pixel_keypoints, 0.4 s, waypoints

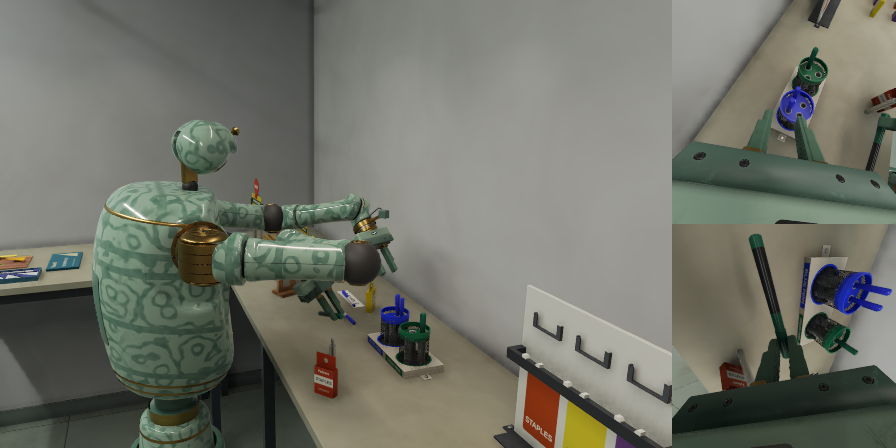R 1 228 1434, 52 83 18, 74 -55 40, 13. L 146 127 1582, 43 83 -36, -82 19 -54, 31. Base. Camera 1540, 1 -97 -23

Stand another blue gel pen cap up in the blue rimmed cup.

R480552499514602493518591495 L519508573524565586538560582
